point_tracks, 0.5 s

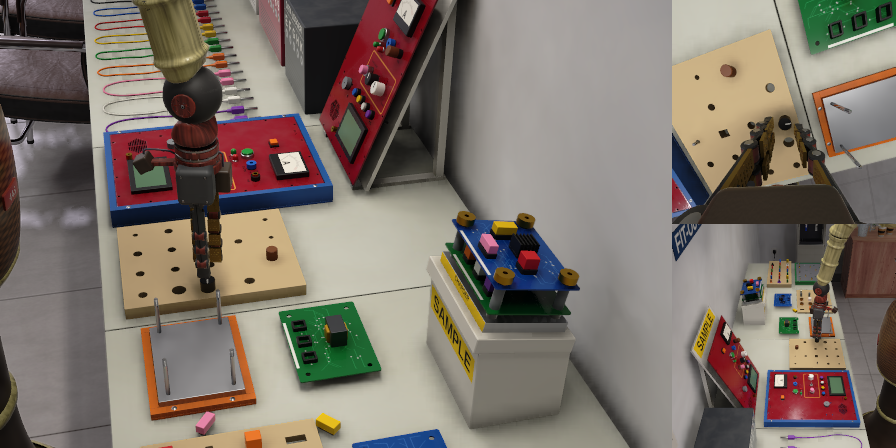R -201 52 1485, -1 84 55, -3 55 -84, 31. Base. Camera 1744, 1 -84 -54
0: (199.2, 190.2, 1.419)
1: (206.6, 247.3, 1.507)
2: (202.0, 266.4, 1.464)
base: (0.000, 0.000, 0.000)

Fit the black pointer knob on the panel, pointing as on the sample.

0: (199.9, 198.2, 1.426)
1: (207.4, 255.2, 1.512)
2: (202.8, 274.2, 1.470)
